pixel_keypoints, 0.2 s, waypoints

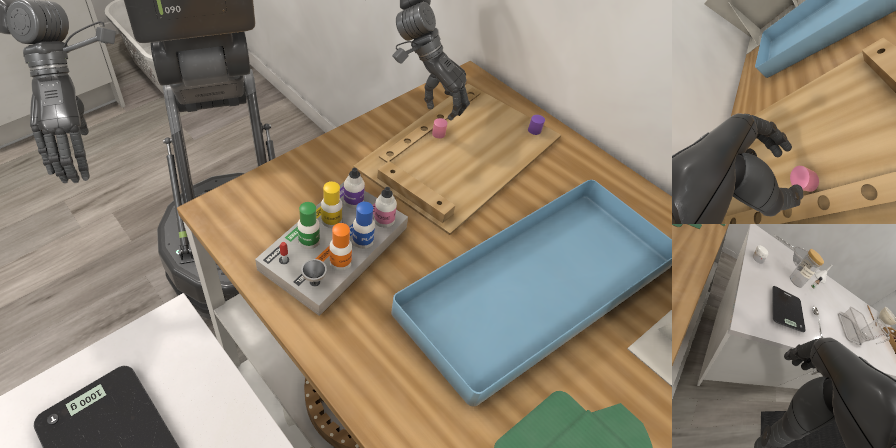R -450 -129 1099, 0 64 77, 22 75 -62, 96, tips 15 -12 123, 21 106 124, 4 106 125, -13 107 122, -28 104 102. L 259 -282 1516, -1 64 76, -84 -42 35, 44, tips 15 -17 124, 24 -76 126, 6 -77 125, -10 -40 66, -22 -39 60. Base. Camera 1081, 0 -64 -77

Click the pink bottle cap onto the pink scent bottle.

R225310500 L612269510593321511618337509t500500500i500500500m500500500r500499499l500500499 B500500500
